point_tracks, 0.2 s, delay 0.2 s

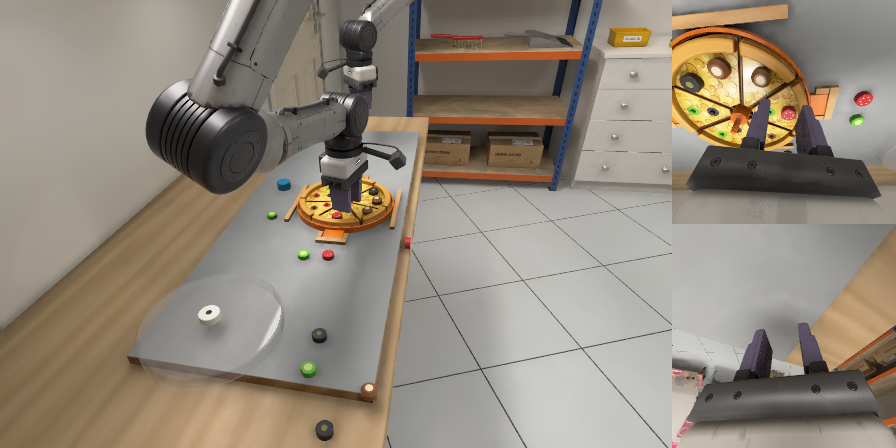R 68 -332 1183, 7 84 54, -41 -47 78, 35. L 21 -48 846, 6 84 55, -47 51 -72, 34. Base. Camera 495, -6 -84 -54
0: (358.0, 56.7, 1.119)
1: (364.2, 104.9, 1.162)
2: (355.1, 99.9, 1.205)
10: (342.9, 141.6, 0.780)
11: (339.6, 205.4, 0.827)
12: (351.8, 192.7, 0.865)
base: (0.000, 0.000, 0.000)

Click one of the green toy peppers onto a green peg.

0: (358.2, 56.7, 1.119)
1: (364.4, 104.9, 1.162)
2: (355.3, 99.9, 1.205)
10: (299.1, 165.5, 0.715)
11: (294.8, 232.2, 0.764)
12: (316.6, 219.6, 0.795)
